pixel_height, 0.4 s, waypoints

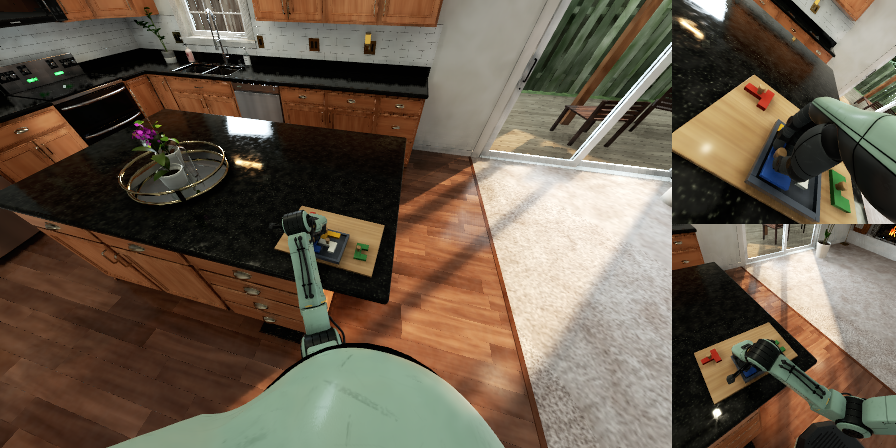R -93 706 565, 0 100 2, 31 -2 95, 8, tips 19 42 149, 32 70 150, 8 68 150, -13 51 68. Base. Camera 779, 0 74 68, 100 0 0

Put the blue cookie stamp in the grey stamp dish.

R312238071499500503492t502508498i499495498m500498499r500499502 B500500500
